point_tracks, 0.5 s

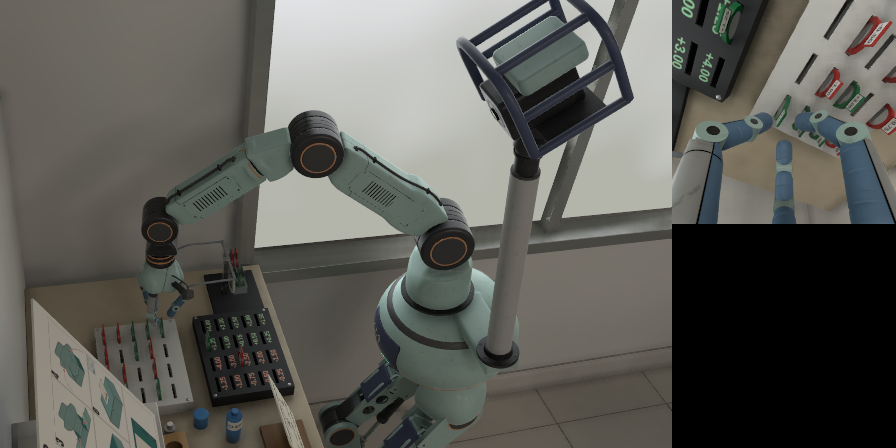R -381 193 1831, -13 79 60, -94 9 -32, 27, tips 0 -22 146, 18 11 146, -19 11 146. Base. Camera 1383, 12 -79 -60
0: (159.3, 269.8, 1.760)
1: (170.1, 310.5, 1.839)
2: (148.2, 313.1, 1.824)
3: (0.000, -0.022, 0.146)
4: (0.018, 0.011, 0.146)
5: (-0.019, 0.011, 0.146)
base: (0.000, 0.000, 0.000)

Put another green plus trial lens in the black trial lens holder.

0: (159.6, 277.2, 1.770)
1: (167.9, 317.7, 1.848)
2: (150.9, 319.7, 1.836)
3: (0.000, -0.016, 0.146)
4: (0.013, 0.008, 0.146)
5: (-0.013, 0.007, 0.146)
